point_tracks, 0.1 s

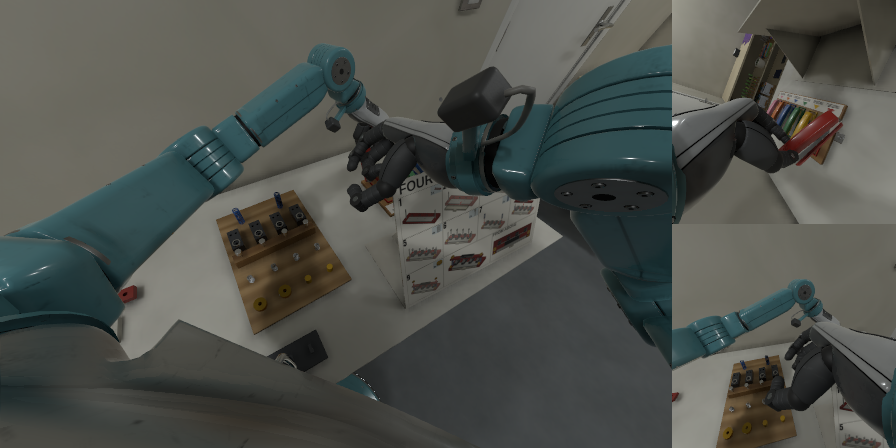R 15 -54 294, -70 42 57, 1 -80 60, 19, tips 17 23 106, 17 71 108, 7 43 74. L 83 -198 588, -6 39 92, -99 6 -9, 4, tips 15 -33 124, 16 -59 126, 6 -45 62. Base. Camera 533, 0 -60 -80
0: (434.2, 118.7, 0.225)
1: (347.2, 192.5, 0.282)
2: (346.4, 172.0, 0.305)
3: (0.017, 0.023, 0.106)
4: (0.017, 0.071, 0.108)
5: (0.007, 0.043, 0.074)
10: (377.6, 108.2, 0.478)
11: (362.2, 147.6, 0.587)
12: (371.2, 147.4, 0.589)
13: (0.015, -0.033, 0.124)
14: (0.016, -0.059, 0.126)
15: (0.006, -0.045, 0.062)
base: (0.000, 0.000, 0.000)

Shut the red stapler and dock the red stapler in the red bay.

0: (432.2, 118.7, 0.224)
1: (345.3, 193.0, 0.281)
2: (344.7, 172.4, 0.304)
3: (0.018, 0.023, 0.106)
4: (0.017, 0.070, 0.108)
10: (376.7, 108.0, 0.476)
11: (362.3, 147.5, 0.586)
12: (369.8, 147.3, 0.587)
13: (0.018, -0.050, 0.118)
14: (0.019, -0.042, 0.118)
15: (0.006, -0.045, 0.063)
base: (0.022, -0.011, -0.019)
